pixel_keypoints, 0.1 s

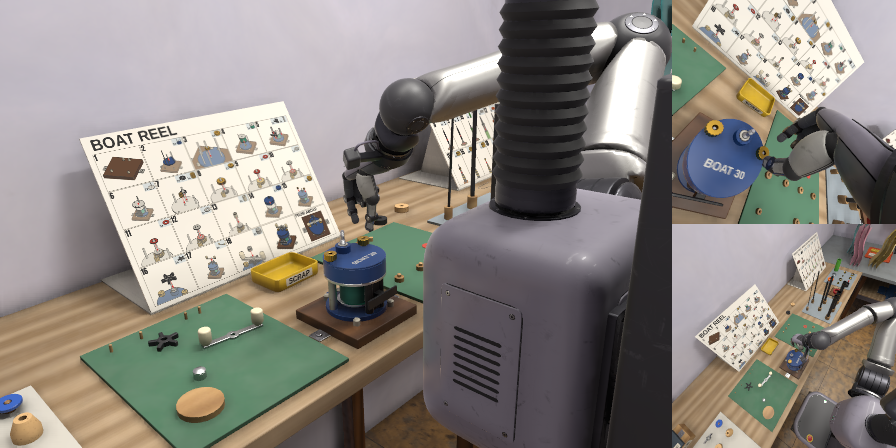R 39 -6 854, 5 94 34, -49 -28 82, 15, tips 13 20 104, 13 59 106, 5 37 62, -9 34 56. Base. Camera 429, -5 -94 -35

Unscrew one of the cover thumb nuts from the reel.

R523375501532498503521490499t500500500i500500500m500500500r500500500 B500500500
